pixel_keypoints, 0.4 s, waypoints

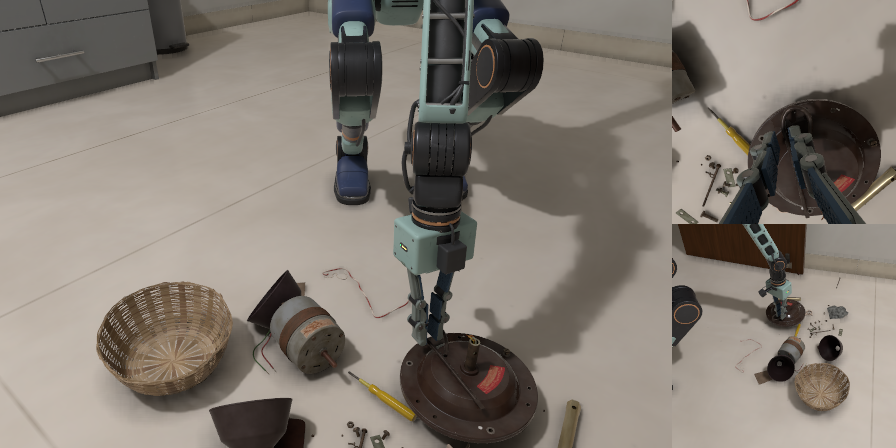R 137 154 774, 3 88 47, 91 -22 36, 15. Camera 636, 0 -85 -53

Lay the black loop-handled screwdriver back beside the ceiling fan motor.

R594559508580665507599655507
